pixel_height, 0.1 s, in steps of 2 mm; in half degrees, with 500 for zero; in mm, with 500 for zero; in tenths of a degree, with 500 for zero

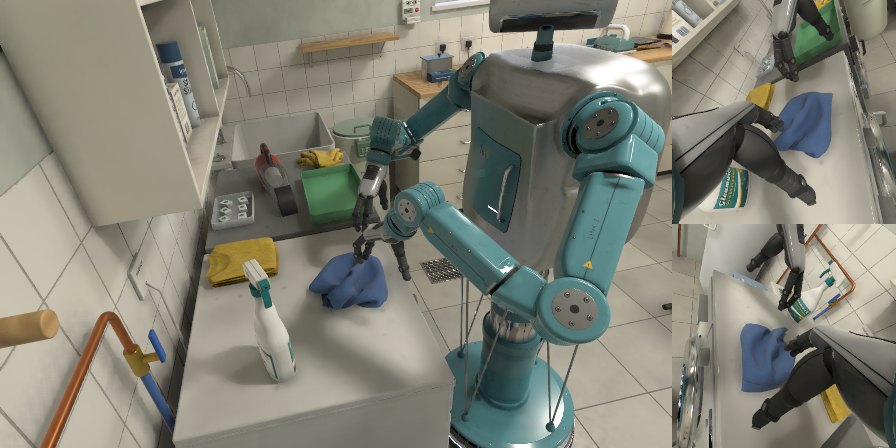R 42 562 908, 0 100 0, -57 0 -82, 96, tips 15 -12 123, 21 106 124, 4 106 125. L 48 563 702, 2 100 -1, 72 -2 -69, 96, tips 15 12 123, 21 -106 124, 4 -106 125. Base. Camera 1555, -6 53 84, 99 10 0

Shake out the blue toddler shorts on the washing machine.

R373216496t500500500i500500500m500500500 L383260497501503502500t500500500
